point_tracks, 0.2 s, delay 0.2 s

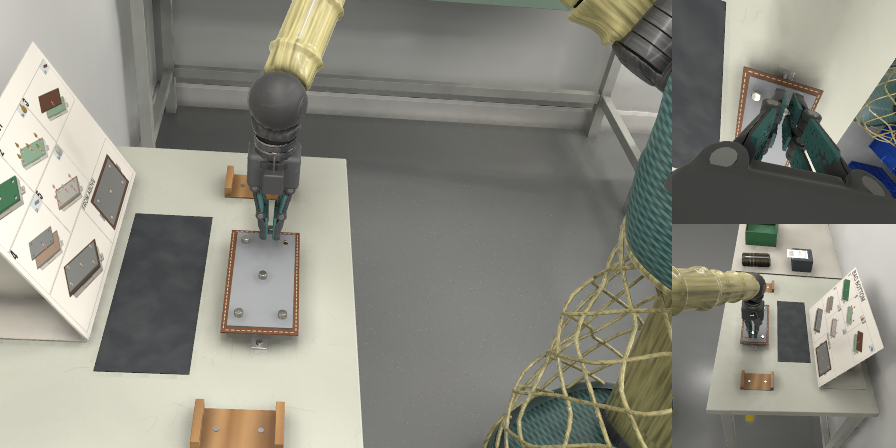R -108 -2 1325, -10 78 62, 100 6 8, 8. Base. Camera 918, 9 -77 -63
0: (273.2, 161.6, 1.250)
1: (261.3, 221.1, 1.324)
2: (278.1, 222.1, 1.326)
base: (0.000, 0.000, 0.000)

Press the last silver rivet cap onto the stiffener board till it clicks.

0: (288.4, 171.0, 1.261)
1: (278.7, 229.6, 1.335)
2: (290.8, 230.2, 1.337)
